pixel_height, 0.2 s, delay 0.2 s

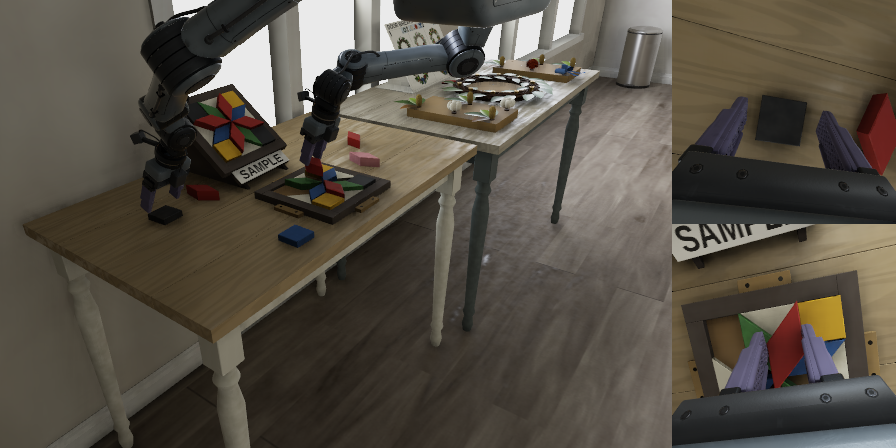R -78 519 1329, -30 93 23, 61 0 80, 39. L -432 551 1158, -38 89 24, 54 0 84, 77. Base. Camera 603, -1 48 88, 100 2 0

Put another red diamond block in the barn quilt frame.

R310156082500500500490 L160198050500500500500 B500500500
